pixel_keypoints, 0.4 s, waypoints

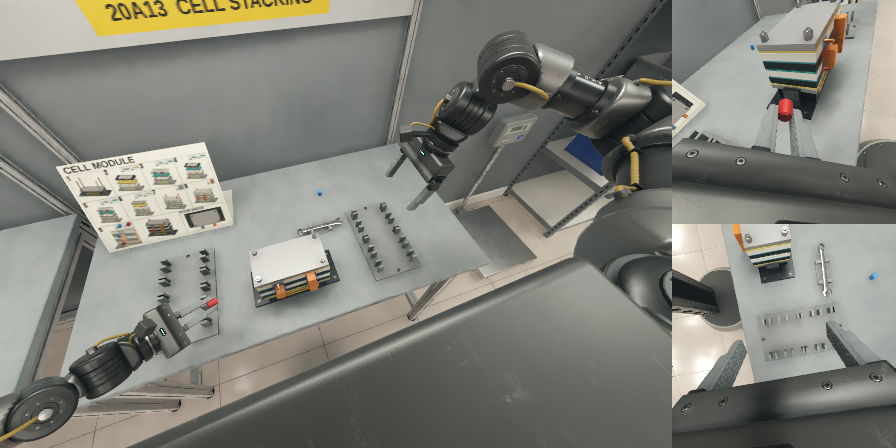R 160 -87 593, -38 59 71, -35 -80 48, 100. L -322 206 617, 60 -34 72, 56 82 -7, 16. Base. Camera 1600, 0 -59 -81

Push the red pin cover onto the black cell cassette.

R597386500 L365689501403622498397617495 B500500500
